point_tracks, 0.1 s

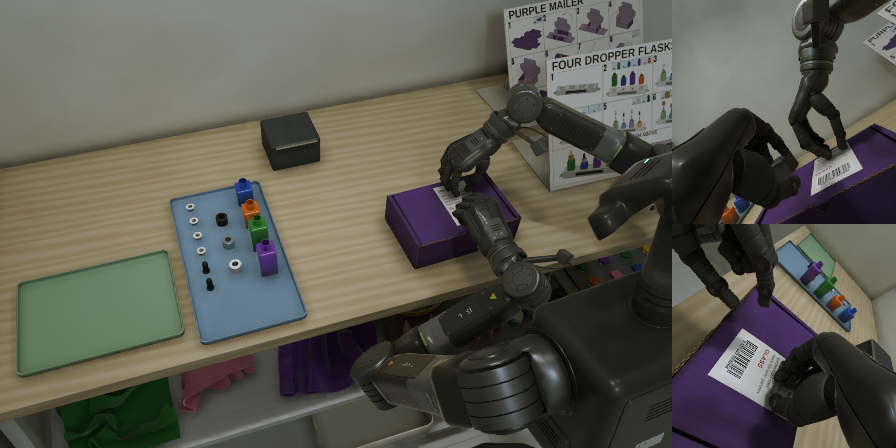R 272 -76 1370, -4 65 76, -94 24 -26, 14, tips 16 33 124, 21 62 126, 4 61 125, -12 62 122, -28 64 109. L 264 -22 1267, -29 -13 95, 21 96 20, 14, tips 15 -27 124, 15 -67 125, 6 -43 74, -10 -40 66, -21 -40 60. Base. Camera 1838, 2 -68 -73
0: (472.4, 146.0, 1.279)
1: (468.2, 185.8, 1.374)
2: (454.3, 189.4, 1.365)
3: (0.016, 0.033, 0.124)
4: (0.021, 0.062, 0.126)
5: (0.004, 0.061, 0.125)
6: (-0.012, 0.062, 0.122)
7: (-0.028, 0.064, 0.109)
10: (500.2, 219.1, 1.153)
11: (469.2, 219.9, 1.270)
12: (466.3, 203.5, 1.264)
13: (0.015, -0.027, 0.124)
14: (0.015, -0.067, 0.125)
15: (0.006, -0.043, 0.074)
16: (-0.010, -0.040, 0.066)
17: (-0.021, -0.040, 0.060)
base: (0.000, 0.000, 0.000)

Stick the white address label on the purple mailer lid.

0: (471.8, 148.1, 1.284)
1: (469.5, 187.2, 1.380)
2: (452.4, 191.7, 1.370)
3: (0.015, 0.029, 0.125)
4: (0.022, 0.069, 0.127)
5: (0.004, 0.061, 0.126)
10: (472.9, 214.1, 1.144)
11: (445.3, 222.9, 1.261)
12: (441.2, 206.6, 1.258)
15: (0.006, -0.044, 0.074)
